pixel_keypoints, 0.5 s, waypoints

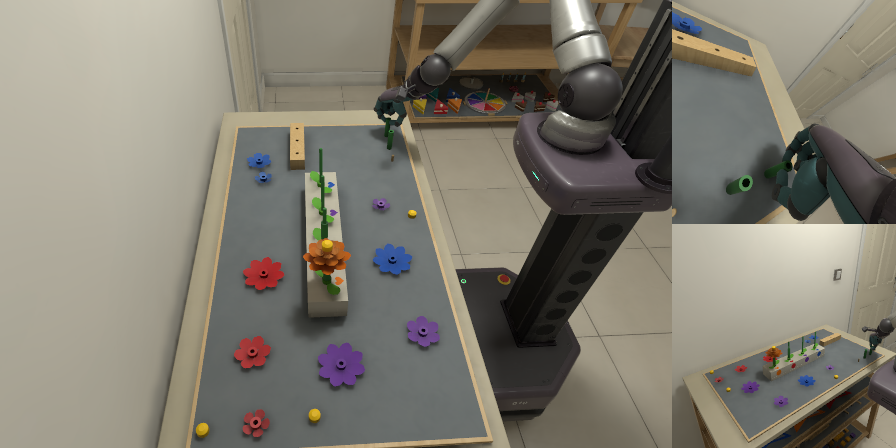R 156 -299 1361, -2 69 72, -75 -49 45, 3, tips 18 33 106, 18 59 108, 7 44 68, -10 40 60, -21 40 54. Base. Camera 819, 2 -70 -72

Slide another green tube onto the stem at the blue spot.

R554269456551329460548326458t500501499i501497498m500500500r500501499l500501499 B500500500
